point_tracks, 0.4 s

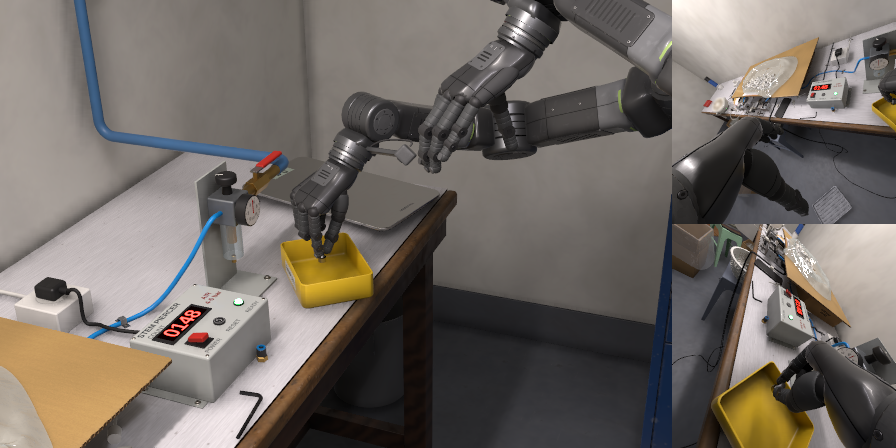R -23 38 1514, -4 89 45, -75 27 -61, 0, tips 15 36 125, 16 54 126, 6 44 66, -9 41 59, -21 40 54. L 165 -92 1177, 4 90 44, 93 -19 30, 96, tips 15 12 123, 21 -106 124, 4 -106 125, -13 -107 122, -28 -104 102. Camera 1522, -4 -90 -44
0: (323.6, 178.1, 1.460)
1: (325.5, 245.2, 1.520)
2: (315.9, 248.8, 1.508)
3: (0.015, 0.036, 0.125)
4: (0.016, 0.054, 0.126)
5: (0.006, 0.044, 0.066)
6: (-0.009, 0.041, 0.059)
7: (-0.021, 0.040, 0.054)
10: (470.4, 54.1, 1.125)
11: (509.8, 141.0, 1.195)
12: (426.1, 156.7, 1.160)
13: (0.015, 0.012, 0.123)
14: (0.021, -0.106, 0.124)
15: (0.004, -0.106, 0.125)
16: (-0.013, -0.107, 0.122)
17: (-0.028, -0.104, 0.102)

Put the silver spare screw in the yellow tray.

0: (319.4, 177.6, 1.538)
1: (321.4, 241.4, 1.598)
2: (312.4, 244.8, 1.586)
3: (0.016, 0.043, 0.123)
4: (0.017, 0.046, 0.124)
6: (-0.010, 0.041, 0.059)
7: (-0.021, 0.040, 0.055)
10: (470.7, 54.2, 1.124)
11: (510.0, 141.1, 1.194)
12: (426.3, 156.8, 1.160)
